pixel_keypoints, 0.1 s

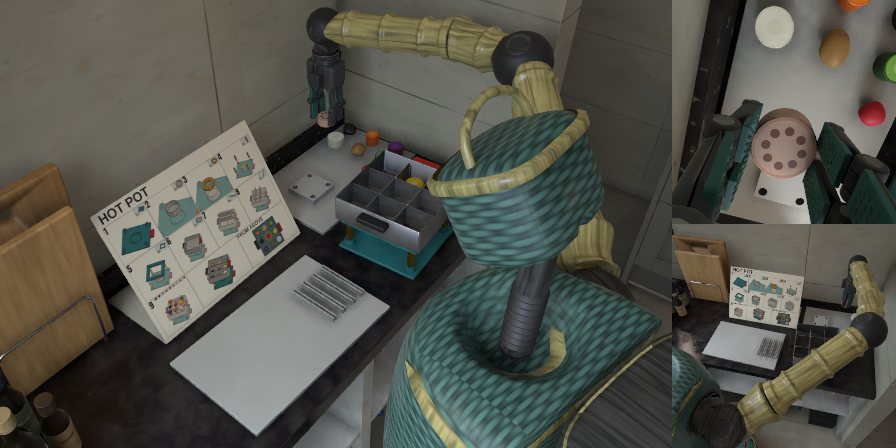R -24 -281 1736, 1 74 67, 79 41 -46, 43. Base. Camera 1121, -1 -74 -67

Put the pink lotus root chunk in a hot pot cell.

R497267470488327470505338472 B500500500
